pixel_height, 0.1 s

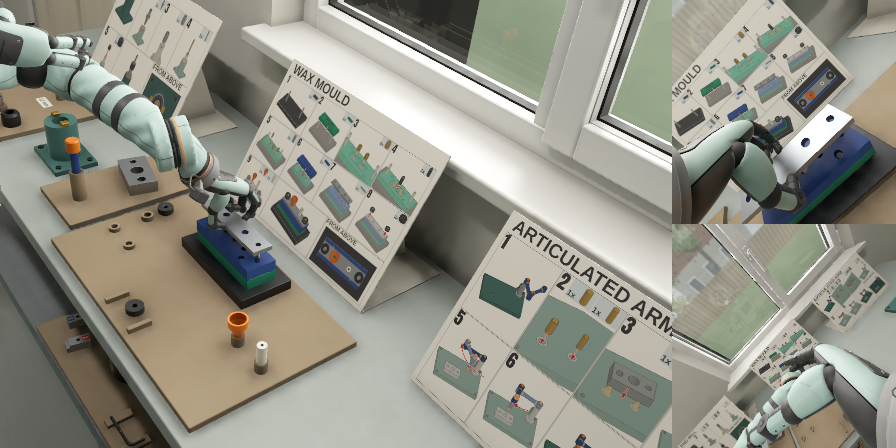R -304 326 782, -8 18 98, 92 40 1, 81, tips 13 -10 103, 18 89 104, 3 90 105. L -107 730 976, 3 100 -4, -79 -1 -62, 20, tips 13 -17 91, 14 -60 92, 5 -38 53. Camera 827, 5 59 81, 100 -9 0

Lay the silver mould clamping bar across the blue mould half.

R040026502500500500500 L233226095500500500485t501487496i502513495m500500501
